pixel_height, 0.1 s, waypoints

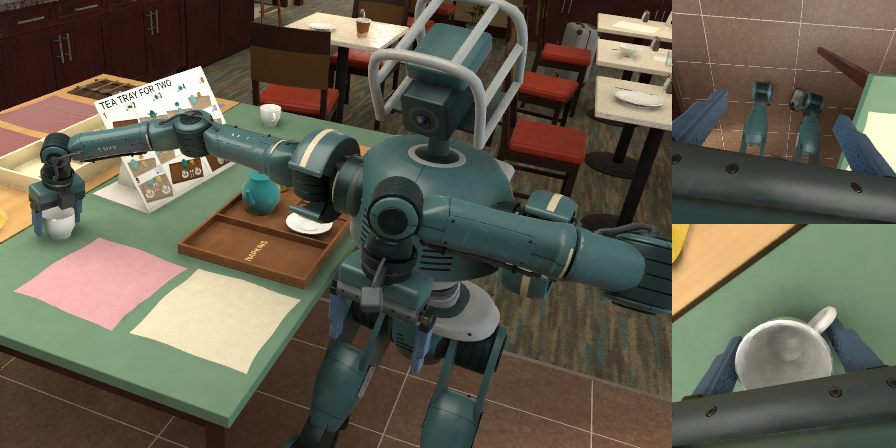R -595 783 1291, -19 97 15, 64 1 77, 83. L 98 551 652, 0 100 0, -87 0 50, 110. Base. Camera 810, 4 49 87, 100 -8 0

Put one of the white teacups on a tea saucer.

R056222028500500499498 B500500500
